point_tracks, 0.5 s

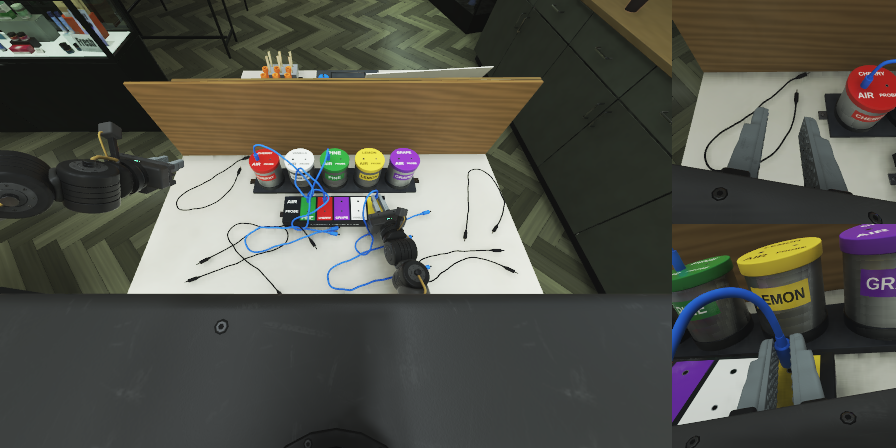R 138 -85 761, -22 -78 58, 97 -20 10, 12. L -421 -158 573, 0 -45 89, 97 21 10, 28. Base. Head 0 63. Camera 709, 0 -46 -89
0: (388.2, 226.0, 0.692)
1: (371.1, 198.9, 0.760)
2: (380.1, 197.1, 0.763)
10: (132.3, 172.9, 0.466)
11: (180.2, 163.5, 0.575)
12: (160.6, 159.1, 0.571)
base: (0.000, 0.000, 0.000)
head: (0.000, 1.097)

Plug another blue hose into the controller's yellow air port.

0: (387.5, 227.1, 0.701)
1: (372.2, 200.3, 0.771)
2: (377.8, 199.2, 0.773)
10: (132.9, 172.6, 0.467)
11: (180.6, 163.3, 0.577)
12: (161.0, 159.0, 0.572)
